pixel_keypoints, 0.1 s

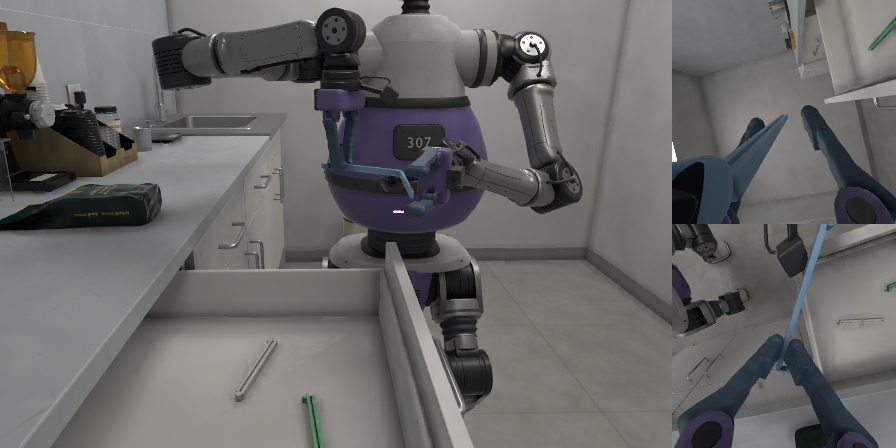R 9 -109 849, 0 95 31, -51 27 -82, 4. L 115 -48 693, -41 28 -87, 0 95 31, 40. Camera 431, 0 -95 -31

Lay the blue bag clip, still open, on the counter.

R491298498495405496489407501 L606423507587476508590416508
